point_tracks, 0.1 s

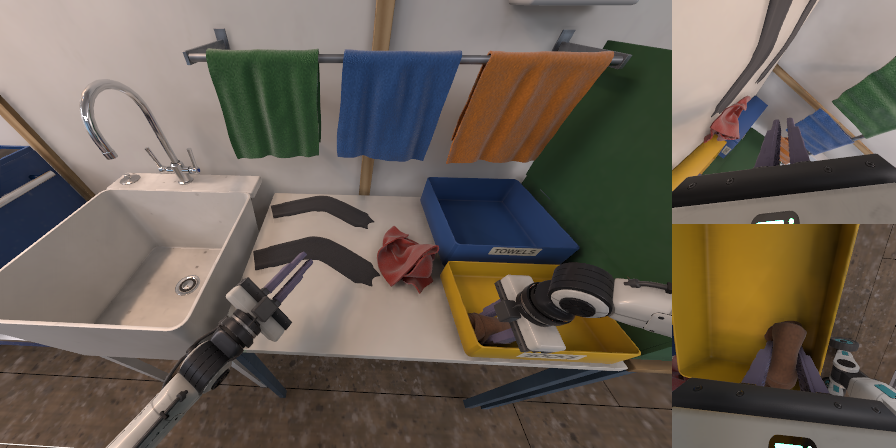R 356 249 533, 0 60 80, -5 80 -60, 39. L -76 88 532, 55 -59 59, -64 -76 -16, 13. Base. Head 0 45. Camera 1359, 0 -71 -71
0: (517.4, 314.1, 0.437)
1: (480.5, 314.7, 0.551)
2: (489.1, 341.7, 0.516)
10: (266.0, 299.9, 0.461)
11: (298.4, 254.8, 0.530)
12: (307.4, 264.9, 0.535)
base: (0.000, 0.000, 0.000)
head: (0.000, 0.787)

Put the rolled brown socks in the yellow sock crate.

0: (517.3, 313.5, 0.438)
1: (478.9, 309.8, 0.558)
2: (490.6, 346.3, 0.510)
10: (265.9, 299.9, 0.461)
11: (298.3, 254.8, 0.530)
12: (307.4, 264.9, 0.535)
head: (0.002, 0.787)
